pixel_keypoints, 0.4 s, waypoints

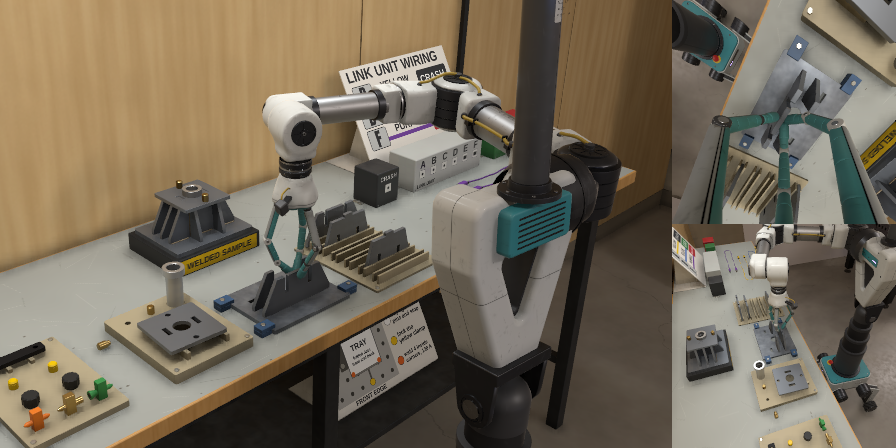R -79 89 1634, -3 89 45, -71 -33 62, 6, tips 0 -15 199, 5 4 198, -6 4 198. Base. Camera 868, 2 -90 -44

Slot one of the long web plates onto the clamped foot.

R458484500467574495450561505t500491500i513507500m488506500 B500500500
